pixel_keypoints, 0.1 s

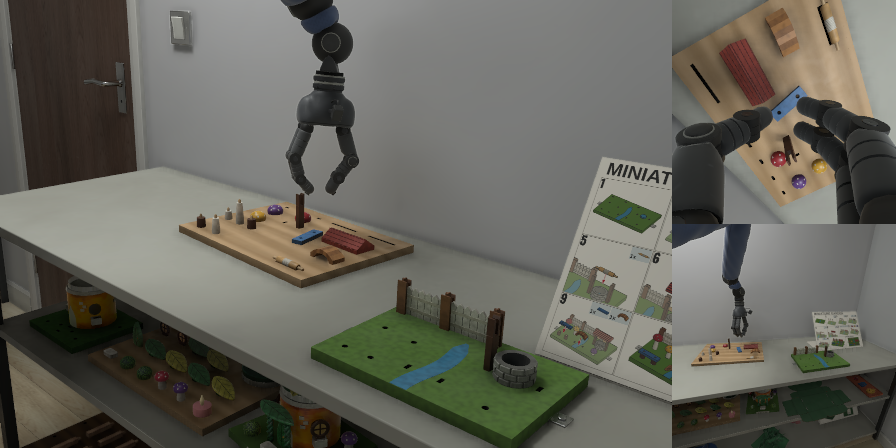R -32 -80 1385, -10 97 21, -97 -5 -23, 24, tips 0 -24 177, 15 23 178, -15 22 179. Base. Camera 475, 2 -95 -30

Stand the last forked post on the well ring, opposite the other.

R478340532482430532462428533t500500500i500500500m500500500
